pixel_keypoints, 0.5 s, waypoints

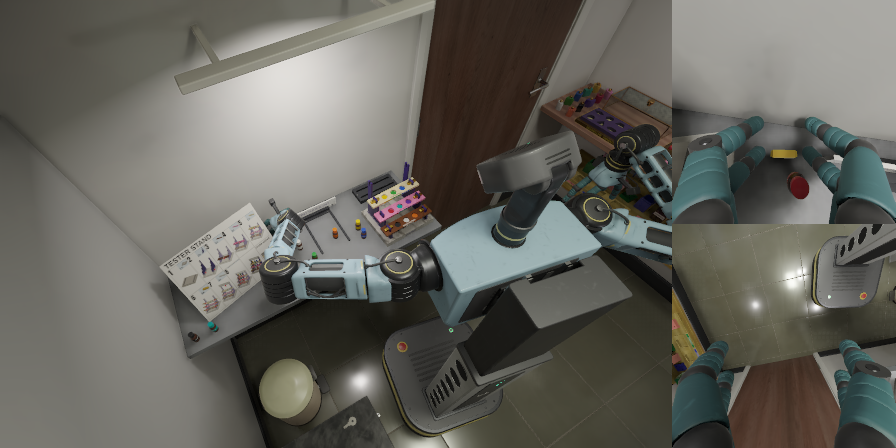R 773 -82 1030, 7 58 81, -96 27 -10, 112, tips 19 -66 131, 19 66 131, -19 66 131, -19 -66 131. L -222 -11 1284, -36 -3 93, 80 -52 29, 42, tips 18 29 131, 19 -29 131, -19 -29 131, -19 29 131. Base. Camera 1061, -8 -58 -81

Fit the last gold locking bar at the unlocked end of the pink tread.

R774417500t500500500i500500500m500500500r500500500 L449501515447494512436504515t500498500i500502500m500502500r500498500 B500500500
